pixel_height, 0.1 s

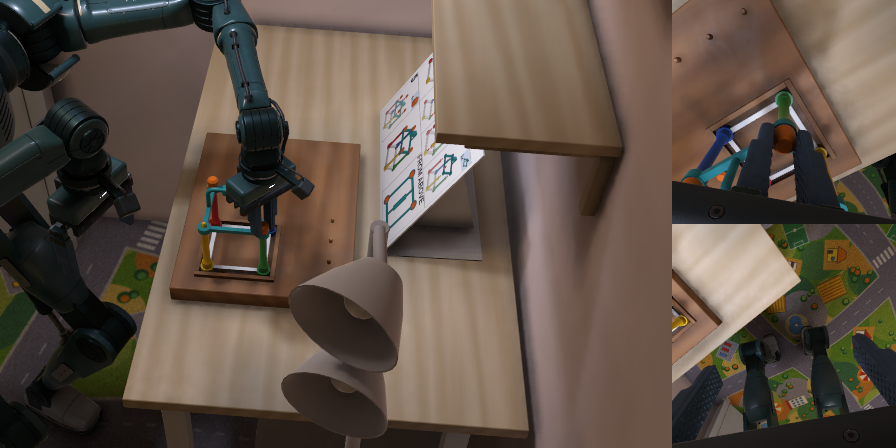R -283 946 852, 0 100 0, -47 0 -88, 110. L -67 1103 1046, 1 100 -1, -74 0 -67, 18. Base. Camera 1262, 4 72 69, 100 -5 0

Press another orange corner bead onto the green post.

R099241316 L262224158500500500511 B500500500
